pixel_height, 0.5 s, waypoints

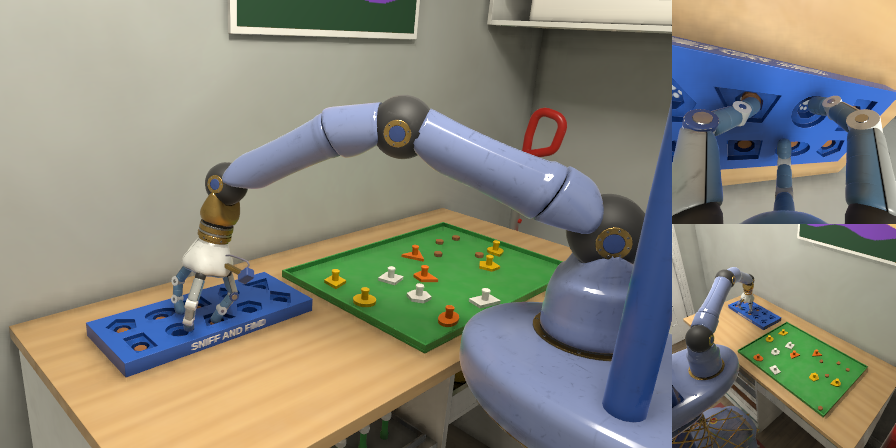R -232 513 956, -22 97 -10, -87 -24 -43, 60, tips 0 -38 147, 33 19 147, -33 19 147. Base. Camera 553, 2 32 95, 100 -5 0

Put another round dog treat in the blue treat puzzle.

R195307055500500500501t500500500i500500500m500500500 B500500500
